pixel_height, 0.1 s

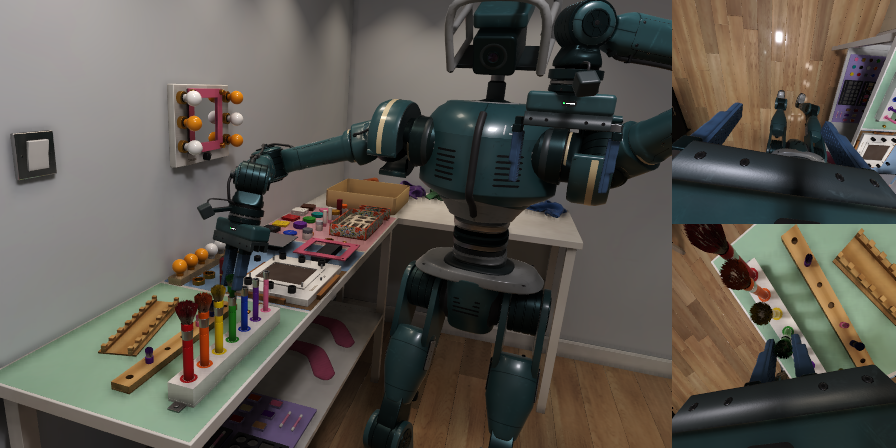R -185 392 916, -15 96 -21, -77 2 63, 22. L 329 118 716, 0 100 0, -88 0 48, 110. Base. Camera 556, 1 27 96, 100 -5 0

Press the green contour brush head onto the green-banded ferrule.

R231286155500500500478 L556177438 B500500500
